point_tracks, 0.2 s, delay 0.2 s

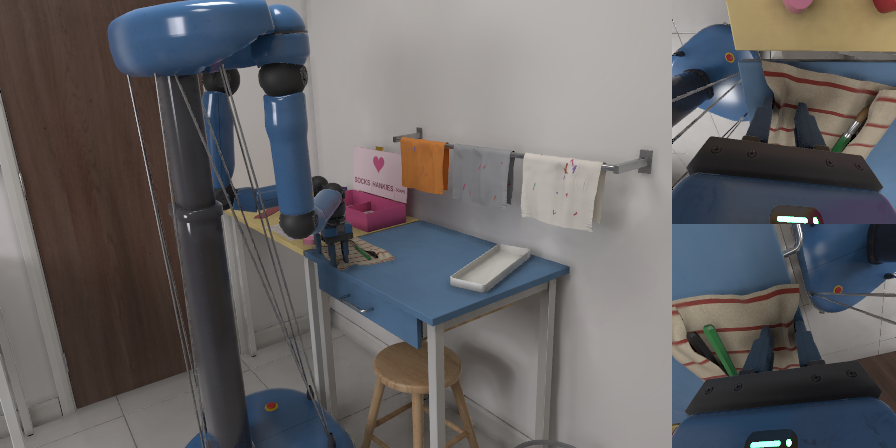R 11 119 1792, 10 95 30, -93 20 -32, 32. L -39 87 1911, 10 95 30, 93 -20 32, 33. Base. Camera 1431, -7 -96 -29
0: (334.9, 224.5, 1.756)
1: (345.8, 257.4, 1.801)
2: (331.1, 260.9, 1.784)
10: (320.3, 215.0, 1.875)
11: (330.9, 246.1, 1.920)
12: (316.8, 249.4, 1.903)
base: (0.000, 0.000, 0.000)

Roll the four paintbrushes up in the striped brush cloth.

0: (335.7, 225.4, 1.757)
1: (346.6, 258.2, 1.802)
2: (332.1, 261.7, 1.786)
10: (320.4, 215.7, 1.877)
11: (330.7, 246.9, 1.920)
12: (317.6, 249.9, 1.905)
